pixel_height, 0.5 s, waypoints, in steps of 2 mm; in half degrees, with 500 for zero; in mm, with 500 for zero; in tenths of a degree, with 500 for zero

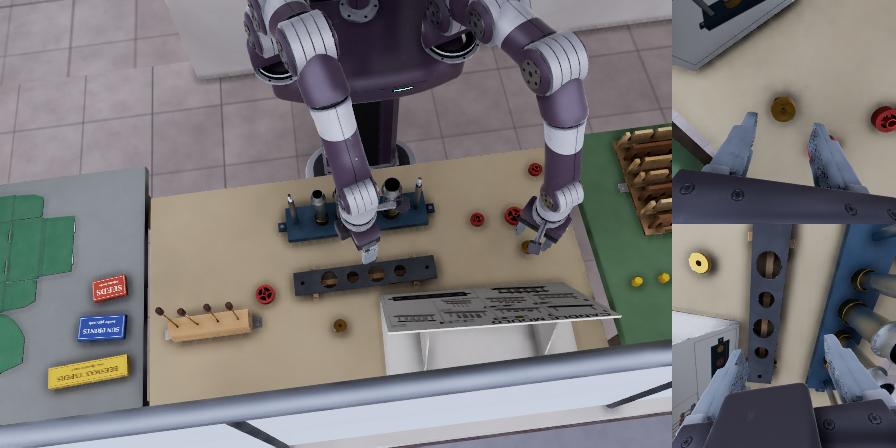R -15 1198 489, -1 100 2, -43 -2 90, 82. L 379 1303 531, 0 100 0, -79 0 61, 54. Base. Camera 2162, -5 91 40, 100 5 0

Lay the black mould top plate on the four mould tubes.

R363270431498537500500 L533236429500500500500 B500500500
